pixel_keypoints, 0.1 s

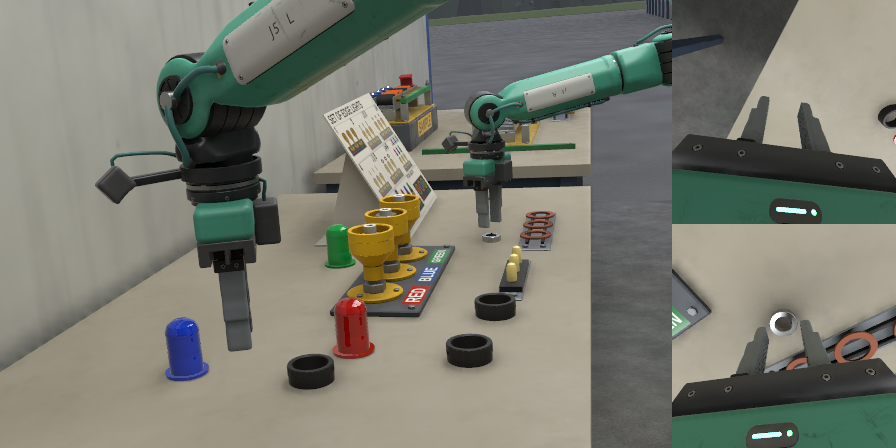R 298 -11 1671, 8 97 23, 61 -23 76, 38. L -86 93 772, 8 97 22, -8 -22 97, 34. Base. Camera 442, -8 -97 -23

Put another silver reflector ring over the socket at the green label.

R650413501645510500661498503 L388458500404639500403669500 B500500500
